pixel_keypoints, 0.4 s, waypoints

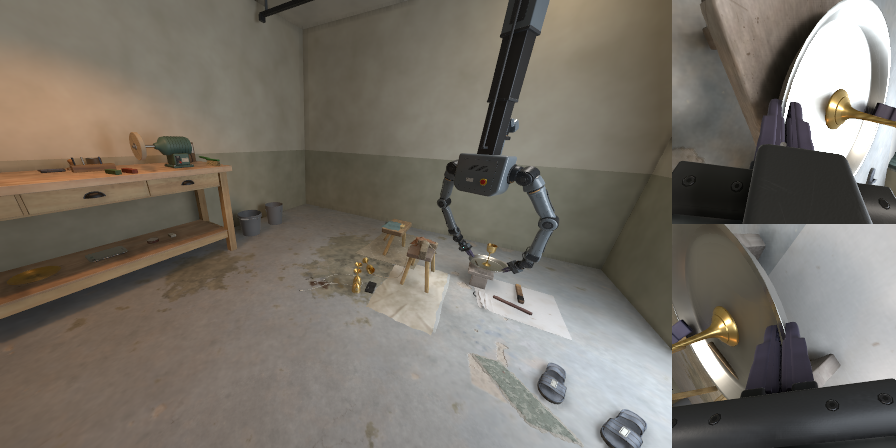R 1392 385 1852, -19 47 86, 32 86 -40, 6. L 1260 294 2073, 59 80 -8, 36 -35 -86, 6. Base. Camera 1156, 3 -93 -36

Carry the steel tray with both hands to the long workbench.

R682550485668557484669558487 L628520490636535493636536486 B500500500
